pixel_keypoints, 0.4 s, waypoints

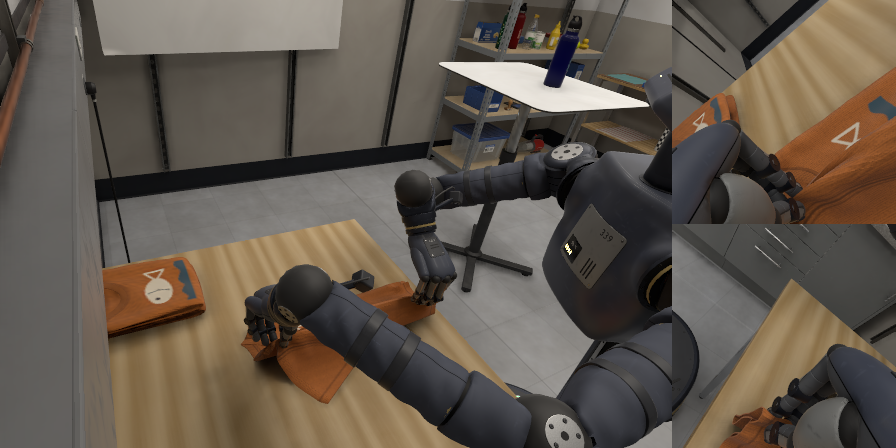R 189 146 845, -10 83 55, 45 54 -72, 0, tips 15 37 125, 22 50 126, 4 49 127, -13 47 122, -28 49 110. L -94 190 710, -11 83 55, 45 53 -71, 0, tips 16 -36 125, 22 -51 126, 3 -51 126, -13 -47 122, -27 -49 109. Base. Camera 637, 11 -83 -55

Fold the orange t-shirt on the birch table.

R605530500t507548471i495472485m501485491r500501500l500500500 L446578500445662503441652498t506451471i496528485m502513492r500500500l500500500 B500500500
